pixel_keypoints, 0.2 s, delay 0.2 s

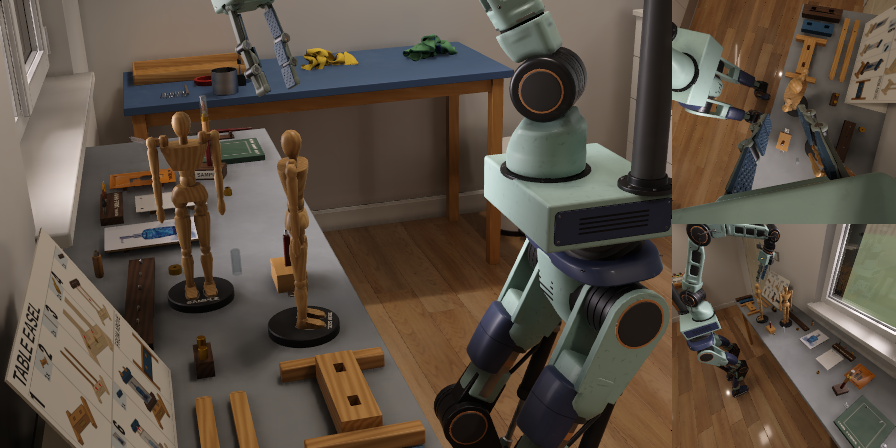R -96 -232 1425, 33 94 3, -74 28 -61, 48. Base. Camera 723, -5 -93 -37

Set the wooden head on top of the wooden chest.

R412173501454275501421286501 B500500500
